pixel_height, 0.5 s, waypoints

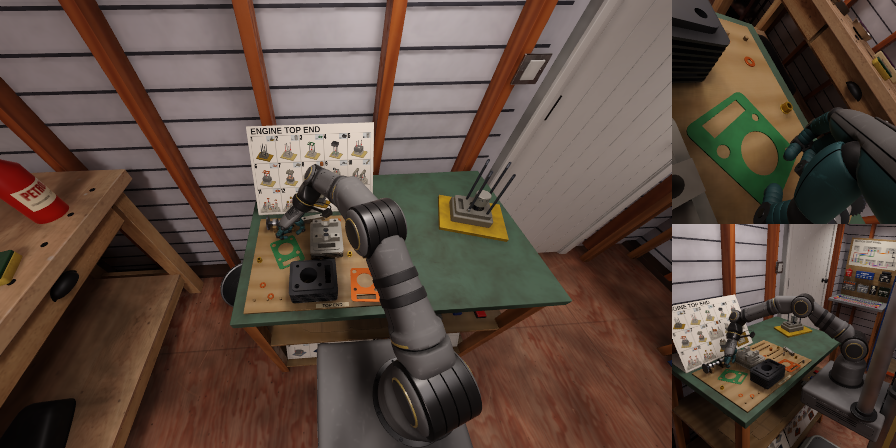R -140 616 474, -2 100 0, -89 -2 -46, 16, tips 14 19 90, 14 59 91, 5 37 62. Base. Camera 656, 0 76 65, 100 0 0

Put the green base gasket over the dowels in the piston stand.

R295245009500501499501t500500500i500500500m500500501 B500500500
